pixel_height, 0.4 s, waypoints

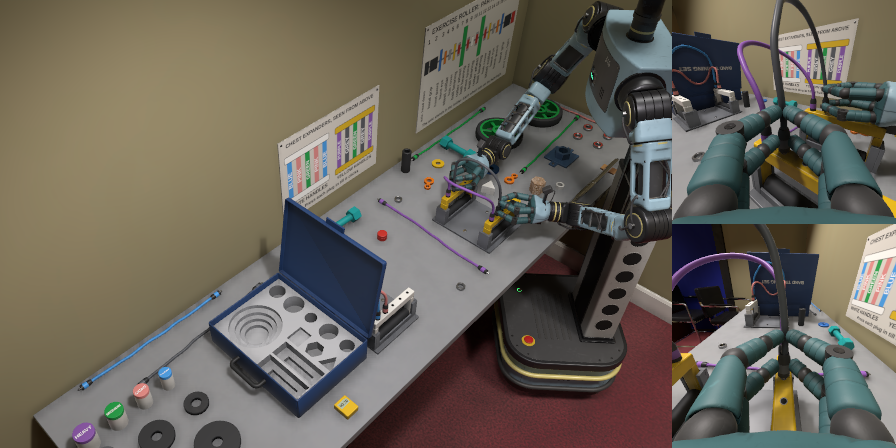R 364 1305 1586, -70 4 -72, -72 -3 70, 1, tips 18 -7 132, 19 10 132, -19 12 131, -19 -12 131. L 484 1305 1471, -99 -4 12, 12 2 99, 0, tips 19 6 132, 19 -10 132, -19 -11 131, -19 12 131. Base. Camera 1447, 0 68 73, 100 0 0

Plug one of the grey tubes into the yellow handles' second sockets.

R455183131501499499499t500529480i500460471m500462473r500537474 L501208131499500498499t500471481i500541469m500538472r500462473 B500500500
